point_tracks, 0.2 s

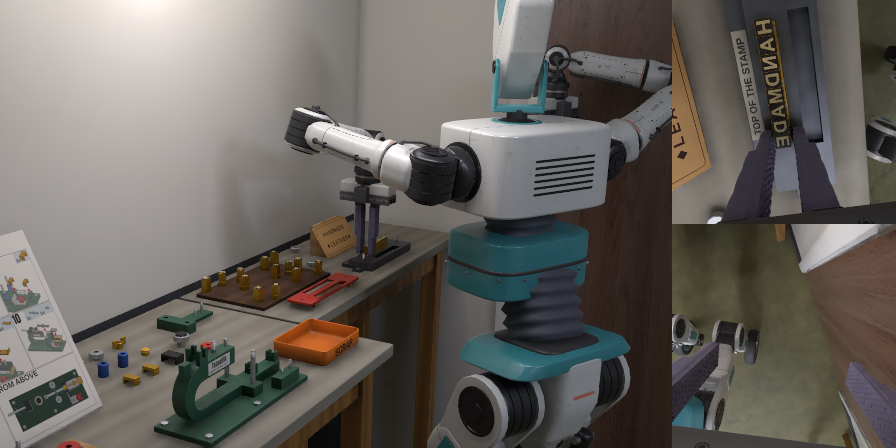R 519 -144 2253, -2 97 24, 82 -12 56, 128. L 73 60 2236, -2 97 24, 88 13 -45, 19. Base. Camera 632, 2 -97 -24
0: (551.2, 115.0, 2.224)
1: (525.9, 166.6, 2.211)
2: (567.8, 161.6, 2.294)
10: (366.7, 199.3, 2.207)
11: (372.4, 248.8, 2.227)
12: (357.9, 246.4, 2.244)
base: (0.000, 0.000, 0.000)

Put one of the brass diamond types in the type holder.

0: (551.2, 115.0, 2.223)
1: (525.9, 166.6, 2.211)
2: (567.8, 161.5, 2.294)
10: (366.8, 196.0, 2.205)
11: (374.3, 245.9, 2.223)
12: (356.2, 243.0, 2.245)
